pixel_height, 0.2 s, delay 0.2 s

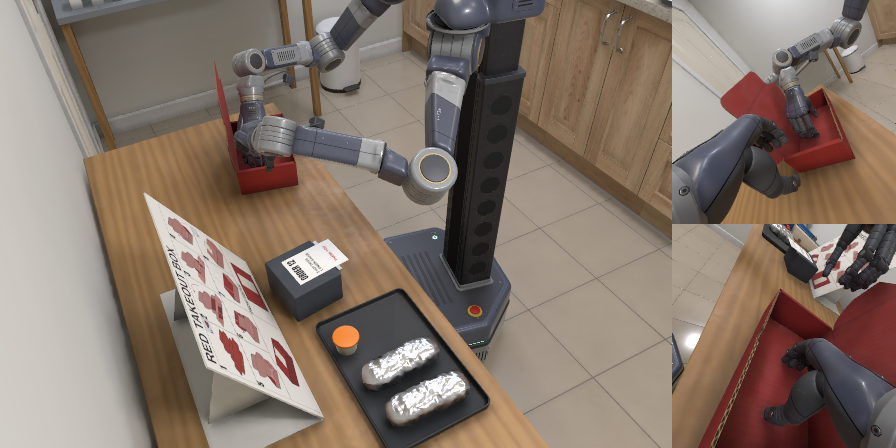R -251 899 1276, -1 100 0, 5 0 -100, 73, tips 15 3 124, 21 91 125, 5 90 125, -13 92 122, -27 94 107. L -218 774 1089, -15 95 29, 43 32 -84, 51, tips 15 -14 125, 21 -80 126, 4 -80 125, -12 -80 122, -27 -83 109. Base. Camera 916, -4 67 74, 100 6 0

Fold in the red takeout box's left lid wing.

R263156005501500499502t499500500i500501500m500502501l499500500 L251172139513477507499t500500500m500500500r500500500l500500500 B500500500
